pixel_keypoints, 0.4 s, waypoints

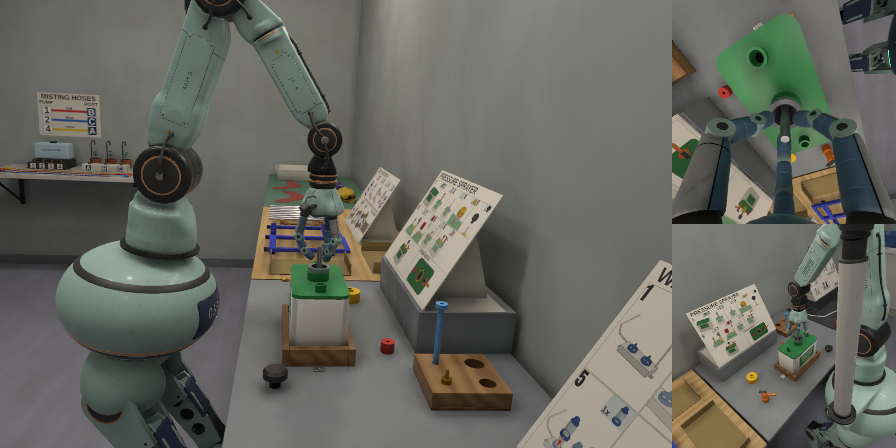R -35 65 1131, -4 97 23, -63 -20 75, 25, tips 0 -21 146, 18 10 146, -18 10 146. Base. Camera 1278, 5 -97 -22

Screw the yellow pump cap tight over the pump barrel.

R486460499491543496476535501t500493501i505503501m494504501
